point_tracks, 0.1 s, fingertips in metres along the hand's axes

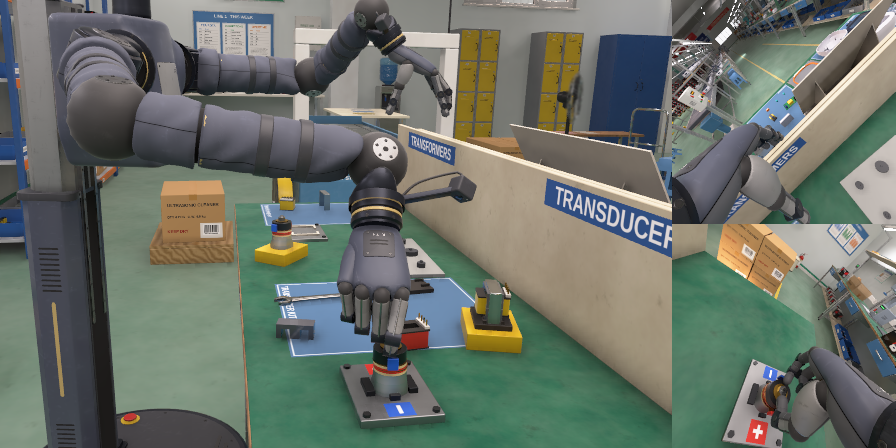R 57 141 676, -2 97 24, -4 24 -97, 9, tips 17 29 107, 18 62 108, 6 45 62, -10 43 56, -22 42 51. L 173 -241 1284, -2 97 24, -100 -3 1, 96, tips 15 12 123, 21 -106 124, 4 -106 125, -13 -107 122, -28 -104 102. Base. Camera 358, 2 -97 -24
0: (390.7, 245.8, 0.647)
1: (385.8, 343.6, 0.690)
2: (387.0, 355.3, 0.662)
3 thumb: (0.017, 0.029, 0.107)
4 index: (0.018, 0.062, 0.108)
5 middle: (0.006, 0.045, 0.062)
6 ring: (-0.010, 0.043, 0.056)
7 little: (-0.022, 0.042, 0.051)
10: (420.0, 50.2, 1.255)
11: (389.4, 108.5, 1.285)
12: (444.3, 109.8, 1.284)
13 thumb: (0.015, 0.012, 0.123)
14 index: (0.021, -0.106, 0.124)
15 middle: (0.004, -0.106, 0.125)
16 ring: (-0.013, -0.107, 0.122)
17 little: (-0.028, -0.104, 0.102)
base: (0.000, 0.000, 0.000)

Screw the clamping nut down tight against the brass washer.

0: (392.3, 244.9, 0.648)
1: (391.3, 342.7, 0.691)
2: (382.9, 353.7, 0.664)
3 thumb: (0.018, 0.028, 0.108)
4 index: (0.017, 0.062, 0.108)
5 middle: (0.007, 0.044, 0.063)
10: (420.3, 50.4, 1.255)
11: (389.6, 108.6, 1.285)
12: (444.5, 110.0, 1.284)
